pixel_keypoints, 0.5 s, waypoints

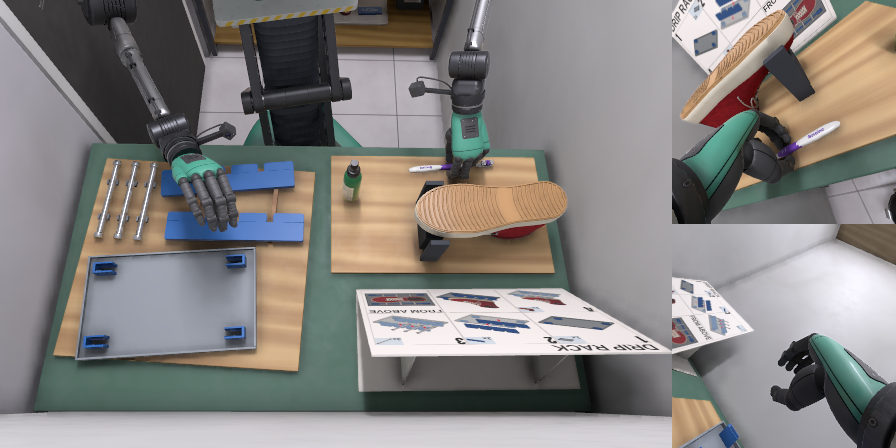R -188 -3 775, 31 95 5, 46 -11 -88, 32, tips 15 23 124, 22 70 125, 4 71 125, -13 71 121, -27 73 109. L 254 -133 1009, 1 35 94, -16 -92 35, 19, tips 16 -32 123, 24 -68 124, 6 -64 124, -10 -40 63, -21 -40 57. Base. Camera 911, 3 -36 -93

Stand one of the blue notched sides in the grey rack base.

R366394500385498503393493497t500500500i500500500m500500500l500500500 L628342429610378438614408432t499507502i500500501m500496502r500500503l500501502 B500500500
